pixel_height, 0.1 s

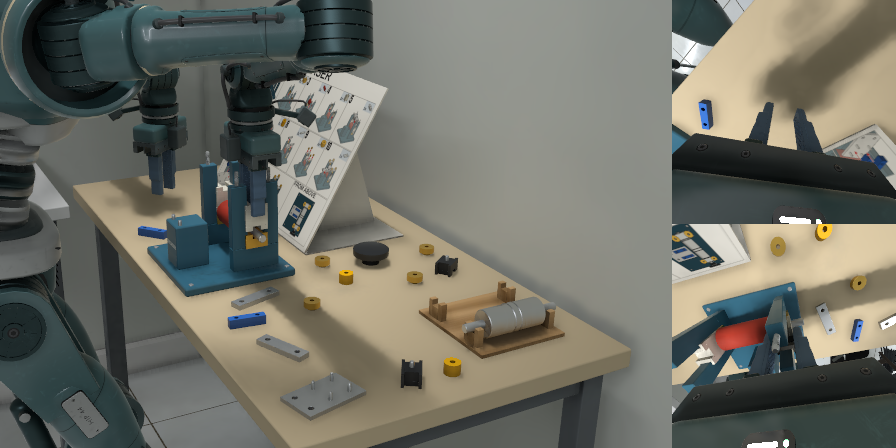R -120 460 1298, 0 100 -1, 47 -1 -88, 25. L -312 526 1590, 0 100 0, 38 1 93, 30. Base. Camera 576, 0 35 94, 100 -1 0

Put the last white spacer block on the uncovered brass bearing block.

R253209107500500500490 L163184049 B500500500
